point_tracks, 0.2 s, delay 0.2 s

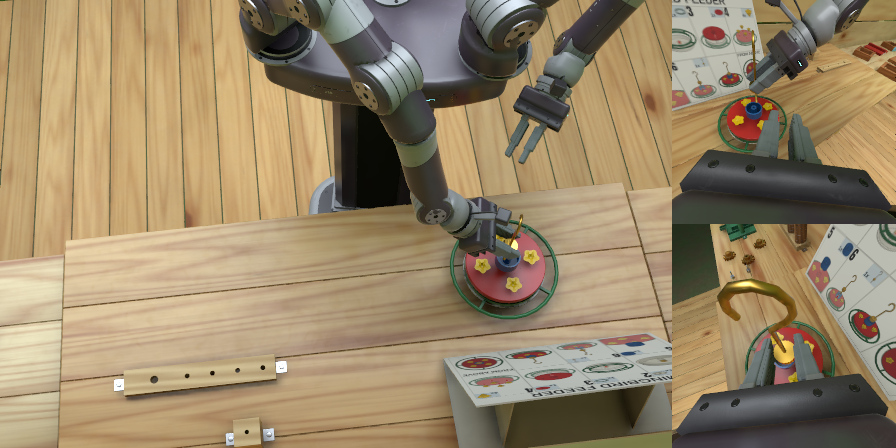R 333 39 1539, 75 35 57, -11 91 -41, 29. L 346 -134 1552, -47 88 10, -84 -48 25, 18. Base. Camera 1589, -2 -41 -91
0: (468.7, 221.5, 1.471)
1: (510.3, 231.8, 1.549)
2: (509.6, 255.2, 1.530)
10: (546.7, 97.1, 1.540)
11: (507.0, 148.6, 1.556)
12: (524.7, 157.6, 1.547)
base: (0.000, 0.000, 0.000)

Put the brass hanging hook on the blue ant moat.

0: (475.6, 218.1, 1.472)
1: (516.4, 233.8, 1.546)
2: (516.6, 243.5, 1.538)
10: (546.6, 97.2, 1.540)
11: (506.9, 148.7, 1.556)
12: (524.6, 157.7, 1.547)
